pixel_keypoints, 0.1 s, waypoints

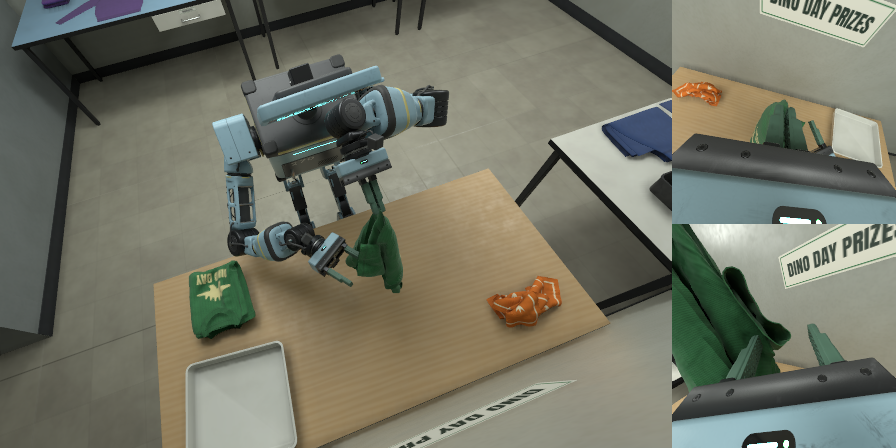R 54 124 815, 78 41 -47, -60 72 -35, 64. L 94 -36 696, 36 93 11, -92 37 -13, 4. Base. Camera 1131, -7 -49 -87

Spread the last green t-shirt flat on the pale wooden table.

R484544491528551500515587499 L522400502535479500546471501 B500500500
